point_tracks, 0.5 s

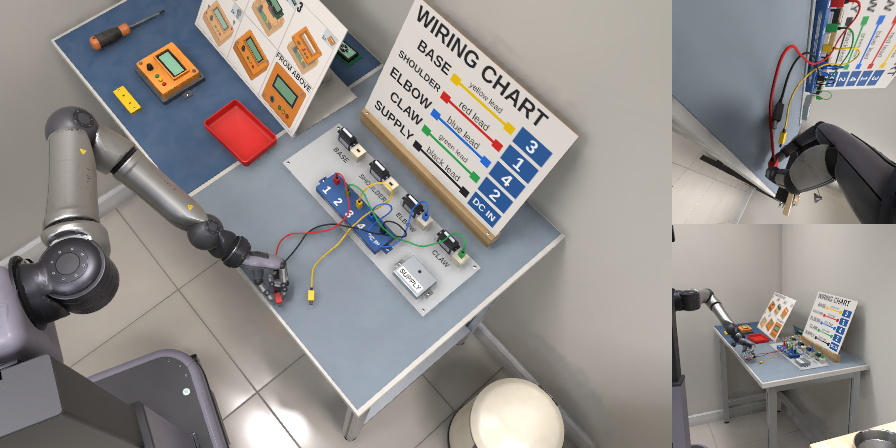R -119 143 1322, 24 91 33, 94 -30 16, 3, tips 13 27 104, 13 49 105, 6 37 55, -8 35 49. Base. Camera 1286, 2 -42 -91
0: (260.4, 239.9, 1.282)
1: (271.1, 294.9, 1.320)
2: (281.9, 291.3, 1.324)
3: (0.013, 0.027, 0.104)
4: (0.013, 0.049, 0.105)
5: (0.006, 0.037, 0.055)
6: (-0.008, 0.035, 0.049)
base: (0.000, 0.000, 0.000)

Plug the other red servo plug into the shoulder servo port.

0: (262.5, 210.4, 1.239)
1: (253.8, 259.4, 1.305)
2: (263.4, 261.4, 1.304)
3: (0.013, 0.031, 0.103)
4: (0.013, 0.046, 0.104)
5: (0.006, 0.037, 0.056)
